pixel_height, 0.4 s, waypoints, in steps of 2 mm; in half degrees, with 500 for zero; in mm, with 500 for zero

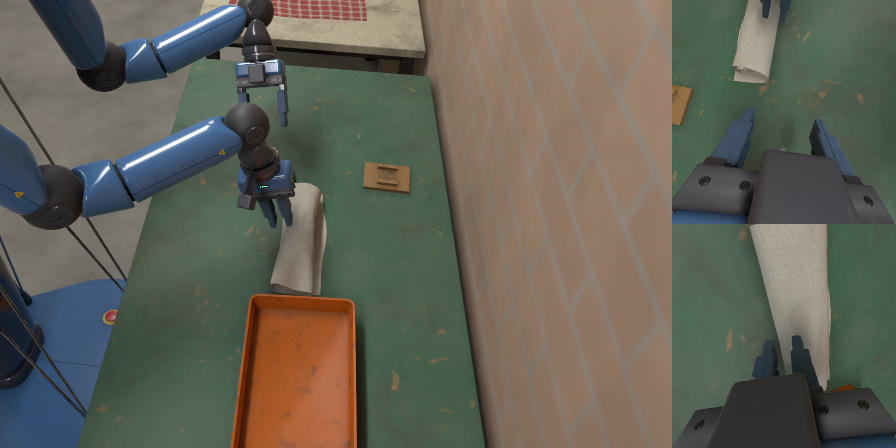R -33 875 805, 27 96 -2, 96 -27 -3, 20. L -79 822 1024, 14 77 -62, -98 21 4, 68. Camera 1708, 6 74 67, 100 -8 0

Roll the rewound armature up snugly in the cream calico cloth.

R311217420500500500500 L265122443
